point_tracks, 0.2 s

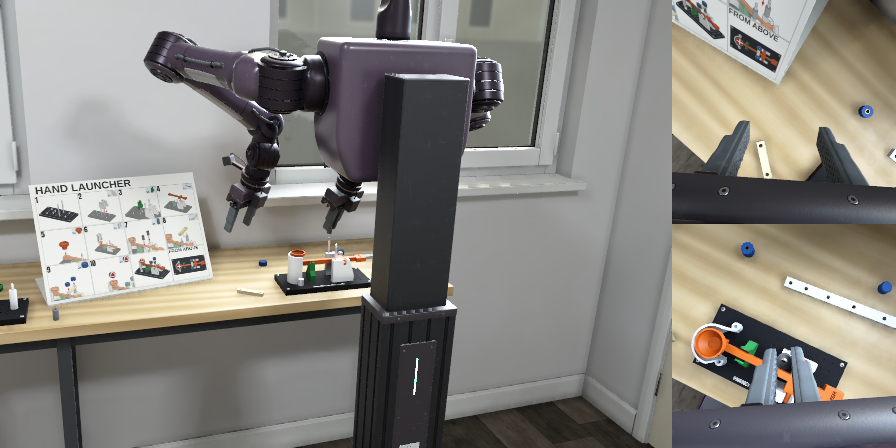R -16 2 1834, -36 77 52, 64 -20 74, 12. L -254 -1 1759, -36 81 46, 53 -23 81, 63. Base. Camera 709, 5 -95 -30
0: (345.4, 188.1, 1.771)
1: (325.3, 224.9, 1.822)
2: (333.1, 222.4, 1.846)
10: (251.1, 183.9, 1.704)
11: (247.4, 219.1, 1.793)
12: (226.5, 226.4, 1.726)
base: (0.000, 0.000, 0.000)

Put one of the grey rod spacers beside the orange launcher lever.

0: (345.4, 189.1, 1.773)
1: (326.8, 225.3, 1.828)
2: (331.6, 223.8, 1.843)
10: (251.0, 183.9, 1.704)
11: (247.4, 219.1, 1.793)
12: (226.5, 226.4, 1.726)
base: (0.000, 0.000, -0.001)
